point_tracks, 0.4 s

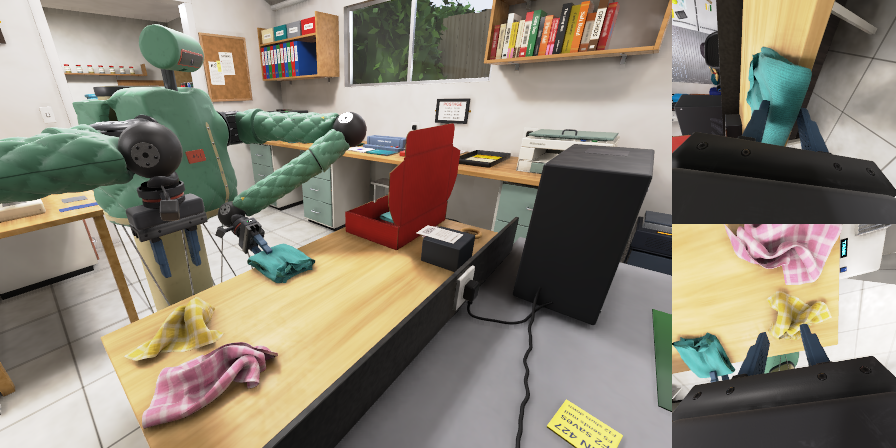R -288 75 570, 3 92 39, -69 30 -66, 44. L -215 98 951, 66 62 -42, -28 72 63, 40. Base. Camera 468, -2 -92 -39
0: (164.3, 202.0, 0.523)
1: (197.1, 256.6, 0.591)
2: (161.9, 270.0, 0.549)
10: (244.7, 230.0, 1.001)
11: (264.2, 260.7, 0.970)
12: (266.9, 248.1, 0.932)
base: (0.000, 0.000, 0.000)

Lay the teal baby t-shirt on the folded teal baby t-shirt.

0: (164.3, 202.1, 0.523)
1: (197.1, 256.7, 0.591)
2: (161.9, 270.1, 0.549)
10: (244.8, 230.2, 1.001)
11: (264.4, 260.3, 0.968)
12: (266.8, 248.9, 0.934)
